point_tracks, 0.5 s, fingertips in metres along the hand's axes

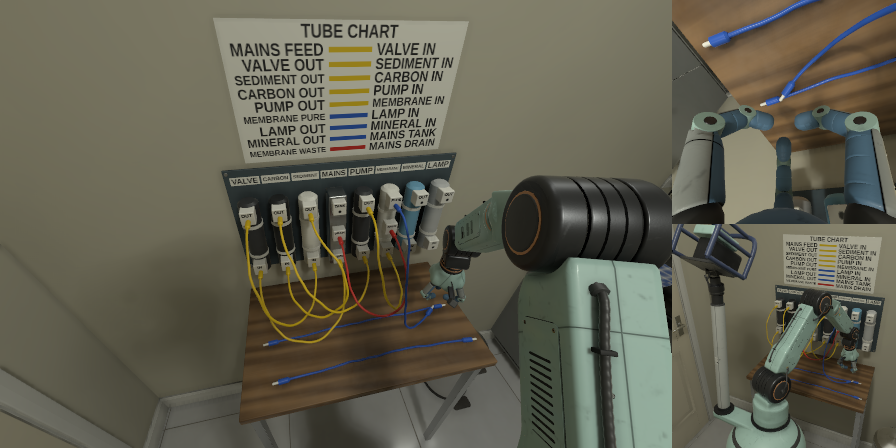R 317 218 778, 6 70 71, -76 -42 49, 26, tips 0 -21 133, 19 11 132, -18 10 132. Base. Head -8 36. Camera 1547, 0 -81 -59
0: (447.1, 271.3, 0.693)
1: (444.7, 297.6, 0.767)
2: (430.2, 289.2, 0.790)
3 thumb: (0.000, -0.021, 0.133)
4 index: (0.019, 0.011, 0.132)
5 middle: (-0.018, 0.010, 0.132)
base: (0.000, 0.000, 0.000)
head: (-0.142, 0.628)

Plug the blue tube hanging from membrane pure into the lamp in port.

0: (436.7, 278.9, 0.728)
1: (435.8, 303.1, 0.802)
2: (422.3, 295.0, 0.825)
5 middle: (-0.018, 0.011, 0.132)
head: (-0.140, 0.629)
